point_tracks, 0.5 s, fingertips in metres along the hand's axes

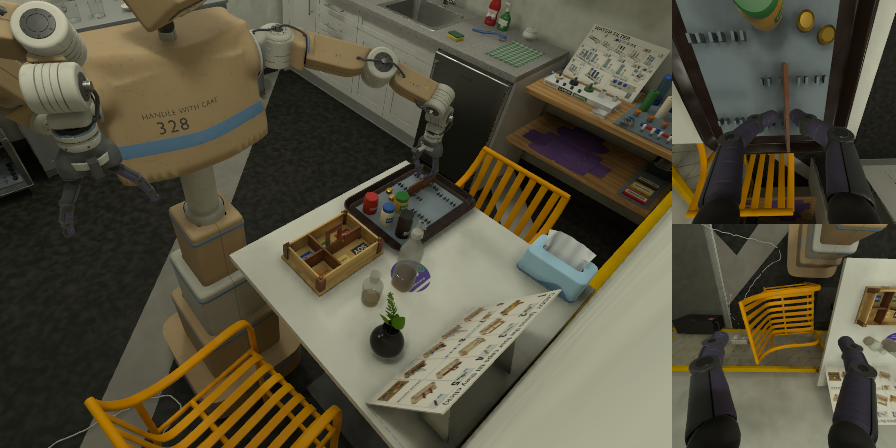R -397 -23 740, -6 69 72, 77 -43 48, 126, tips 0 -74 146, 0 74 147. L 303 -176 1450, -7 69 72, -65 -57 49, 12, tips 0 15 146, 0 -14 147. Base. Camera 1947, 6 -69 -72
0: (86.7, 155.4, 0.654)
1: (67.3, 227.9, 0.705)
2: (151.7, 194.0, 0.775)
3 thumb: (0.000, -0.074, 0.146)
4 index: (0.000, 0.074, 0.147)
10: (429.8, 144.0, 1.364)
11: (418.5, 170.2, 1.458)
12: (425.5, 174.9, 1.442)
13 thumb: (0.000, 0.015, 0.146)
14 index: (0.000, -0.014, 0.147)
base: (0.000, 0.000, 0.000)

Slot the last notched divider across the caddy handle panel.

0: (86.6, 155.4, 0.654)
1: (67.2, 227.9, 0.705)
2: (151.6, 193.9, 0.775)
10: (428.7, 144.3, 1.366)
11: (417.6, 170.7, 1.459)
12: (424.6, 175.4, 1.443)
